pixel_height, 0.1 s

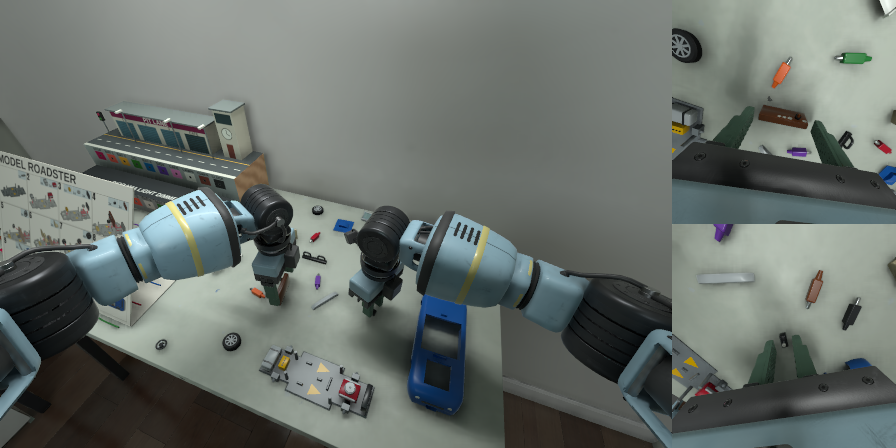R 77 545 351, 0 100 0, 68 0 73, 24. L -119 537 401, 0 100 0, 21 0 98, 80. Base. Head 0 42. Camera 574, 0 67 74, 100 0 0

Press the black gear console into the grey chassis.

R372307019500500500500 L281285027500500500500 B500500500
